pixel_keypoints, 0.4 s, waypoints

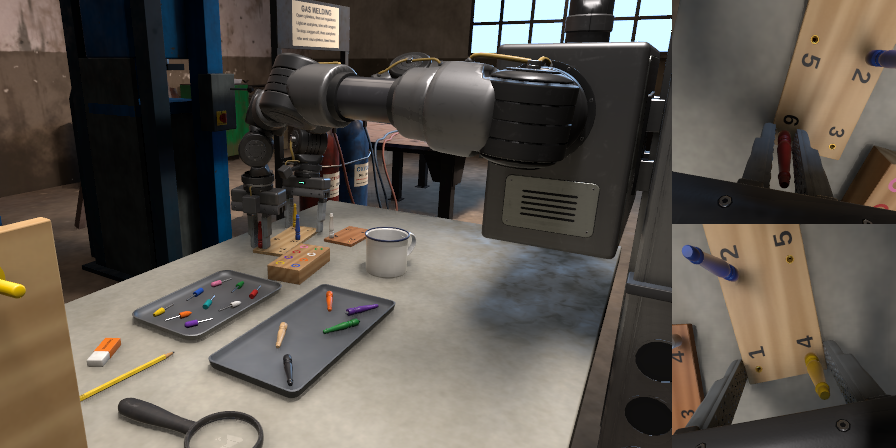R -80 3 1289, -7 99 14, -93 -11 36, 74. L -167 40 1144, -1 95 30, 94 10 -31, 18. Base. Camera 397, 0 -96 -29

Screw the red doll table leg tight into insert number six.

R470428500483503501451497499 L422447500432523514416528486 B500500500
